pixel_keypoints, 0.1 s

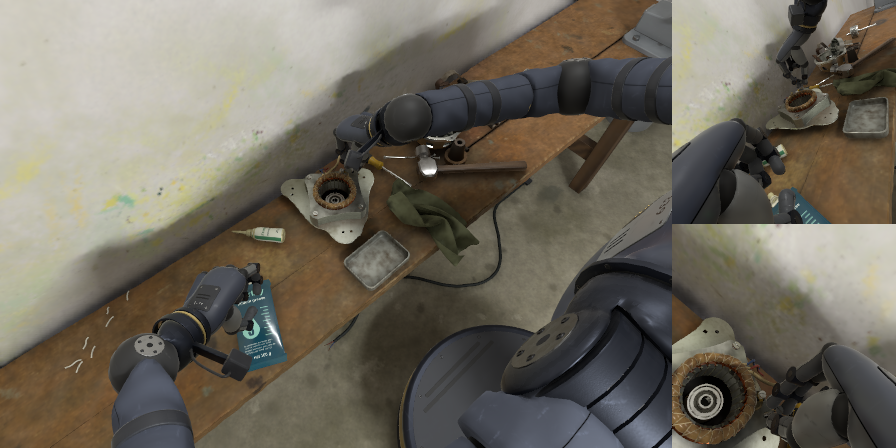R 33 -122 902, 3 48 87, -70 -61 37, 2, tips 15 36 125, 24 52 126, 6 55 125, -10 41 64, -21 39 58. L -124 121 708, 31 30 90, -16 95 -27, 7, tips 18 -31 107, 18 -63 108, 6 -43 74, -10 -40 66, -21 -39 60. Base. Camera 783, -3 -53 -85

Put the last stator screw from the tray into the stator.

R515350509519415509513408506t500501500i500499500m500500500r500500500l501500501 L378594500418625501422603499t500499499i500500500m500500500r500501500l501500499 B500500500
